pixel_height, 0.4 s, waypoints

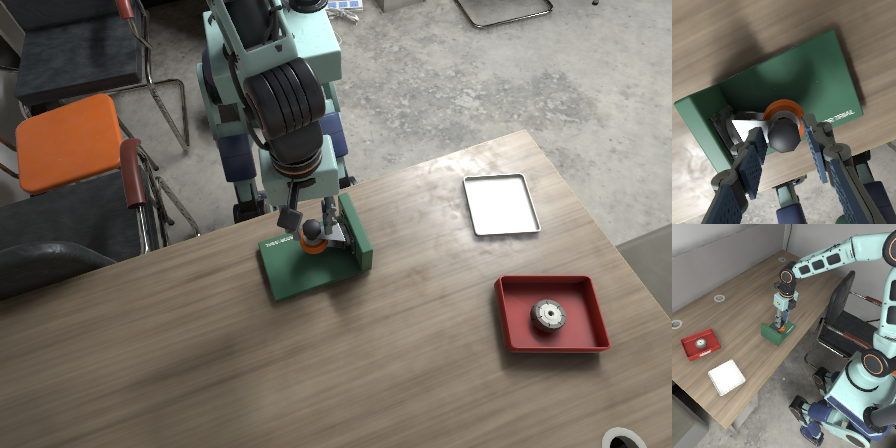R -68 591 314, 0 100 0, -98 0 -18, 40. Base. Camera 693, -4 88 47, 100 5 0

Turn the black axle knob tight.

R310224101500478500478 B500500500
